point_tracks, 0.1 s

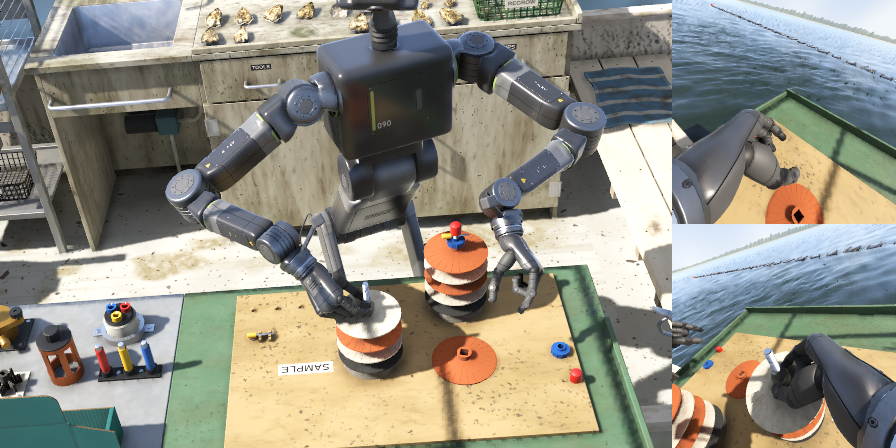R 60 169 1937, 81 38 45, 13 63 -76, 14, tips 15 27 124, 15 67 126, 6 44 65, -10 42 57, -21 41 52. L 348 157 1887, -37 93 -2, -81 -32 49, 30, tips 15 -15 125, 15 -78 126, 6 -43 74, -10 -40 66, -21 -39 59. Base. Camera 1538, -8 -77 -64
0: (316.6, 283.9, 1.883)
1: (362.6, 298.7, 1.950)
2: (365.0, 310.0, 1.924)
3: (0.015, 0.027, 0.124)
4: (0.015, 0.067, 0.126)
5: (0.006, 0.044, 0.065)
6: (-0.010, 0.042, 0.057)
7: (-0.021, 0.041, 0.052)
10: (529.4, 245.5, 1.890)
11: (496.2, 296.2, 1.899)
12: (518.7, 305.1, 1.875)
13: (0.015, -0.015, 0.125)
14: (0.015, -0.078, 0.126)
15: (0.006, -0.043, 0.074)
16: (-0.010, -0.040, 0.066)
17: (-0.021, -0.039, 0.059)
base: (0.000, 0.000, 0.000)

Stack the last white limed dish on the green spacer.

0: (317.0, 287.7, 1.891)
1: (363.3, 304.6, 1.952)
2: (364.7, 311.4, 1.937)
3: (0.015, 0.033, 0.123)
4: (0.016, 0.060, 0.124)
5: (0.006, 0.044, 0.064)
6: (-0.010, 0.043, 0.058)
10: (529.4, 245.5, 1.890)
11: (496.2, 296.1, 1.899)
12: (518.6, 305.0, 1.875)
13: (0.016, -0.016, 0.125)
16: (-0.010, -0.040, 0.065)
